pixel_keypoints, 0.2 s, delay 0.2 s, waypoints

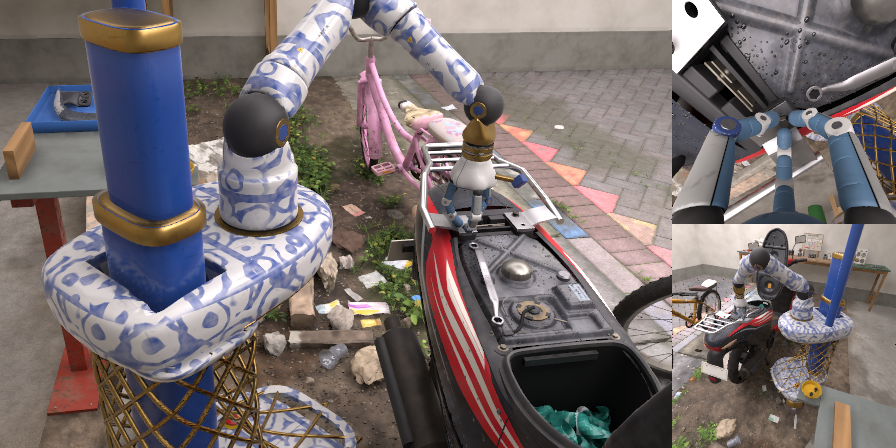R 268 -2 1367, -3 87 49, -82 26 -52, 14, tips 0 -15 145, 13 8 145, -12 8 145. Base. Camera 705, 3 -87 -49

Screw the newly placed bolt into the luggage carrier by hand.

R636411497629486503629499491t500498500i501501501m497502501 B500500500
